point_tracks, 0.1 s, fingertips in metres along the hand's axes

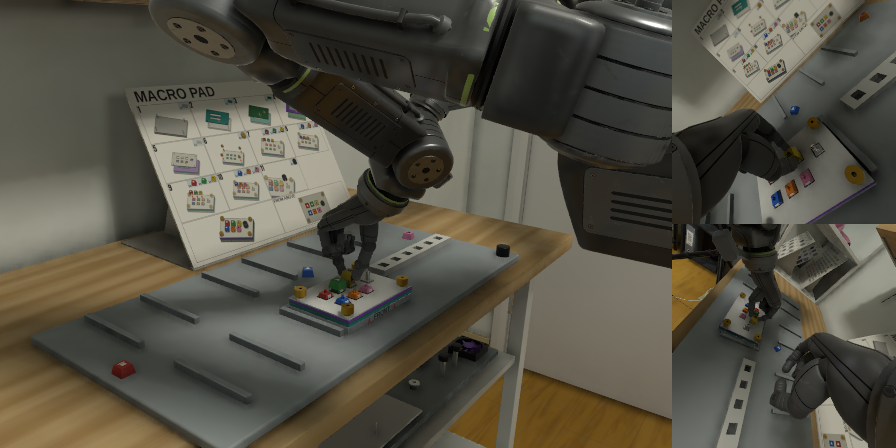R 101 -62 955, -3 96 30, -86 13 -50, 4, tips 15 27 90, 15 52 92, 6 36 62, -8 34 55, -18 33 50. L 18 60 824, -3 95 30, 79 21 -58, 3, tips 13 -29 104, 13 -51 105, 6 -37 54, -8 -33 49, -17 -32 45. Base. Camera 361, 3 -95 -30
0: (405.6, 103.5, 0.920)
1: (406.9, 181.9, 0.961)
2: (394.4, 183.4, 0.949)
3 thumb: (0.015, 0.027, 0.090)
4 index: (0.015, 0.052, 0.092)
5 middle: (0.006, 0.036, 0.062)
6 ring: (-0.008, 0.034, 0.055)
7 little: (-0.018, 0.033, 0.050)
10: (352.2, 180.3, 0.789)
11: (355.3, 270.8, 0.818)
12: (341.6, 266.5, 0.831)
13 thumb: (0.013, -0.029, 0.104)
14 index: (0.013, -0.051, 0.105)
15 middle: (0.006, -0.037, 0.054)
16 ring: (-0.008, -0.033, 0.049)
17 little: (-0.017, -0.032, 0.045)
base: (0.000, 0.000, 0.000)

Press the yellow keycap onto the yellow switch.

0: (405.5, 103.5, 0.919)
1: (406.8, 181.8, 0.961)
2: (394.4, 183.4, 0.949)
4 index: (0.014, 0.052, 0.092)
10: (351.9, 183.0, 0.790)
11: (354.2, 273.0, 0.819)
12: (342.1, 269.2, 0.831)
13 thumb: (0.014, -0.040, 0.100)
14 index: (0.015, -0.041, 0.101)
17 little: (-0.017, -0.033, 0.045)
